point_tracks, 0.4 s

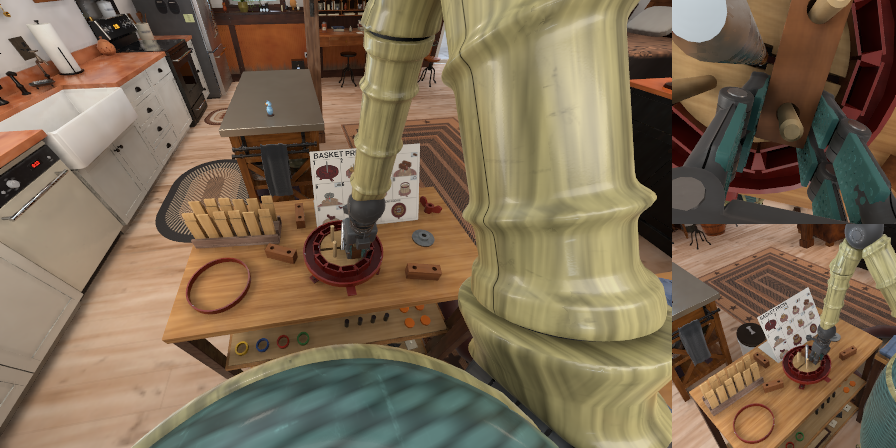R 61 77 746, -4 53 85, 99 -11 11, 33. Base. Camera 705, 0 -69 -72
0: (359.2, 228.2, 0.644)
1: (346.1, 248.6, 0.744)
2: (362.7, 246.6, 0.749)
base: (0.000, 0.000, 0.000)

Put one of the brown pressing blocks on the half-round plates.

0: (359.5, 228.2, 0.645)
1: (344.4, 248.7, 0.743)
2: (364.4, 246.4, 0.750)
